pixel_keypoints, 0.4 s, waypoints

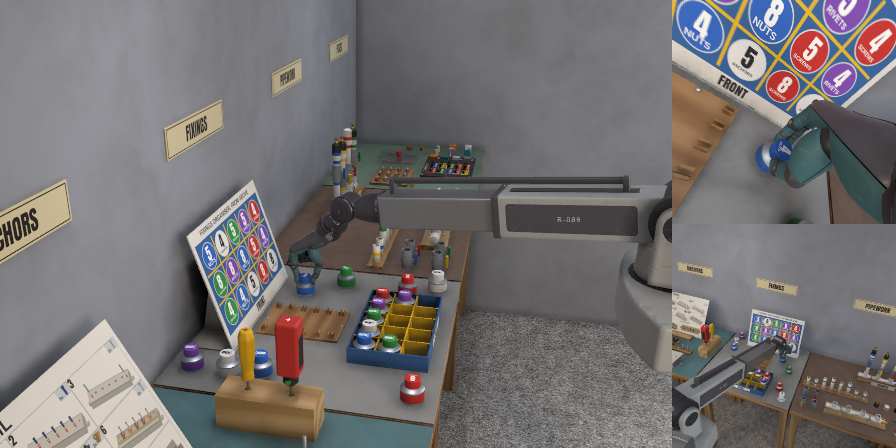R -80 136 1818, 1 93 37, -92 -14 37, 24, tips 15 27 121, 25 65 123, 6 68 122, -9 30 73, -17 31 64. Base. Camera 1639, -1 -93 -36

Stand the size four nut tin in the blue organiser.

R467484488474552490463549487t502514495i498490498m500493498r500498494l501499495 B500500500
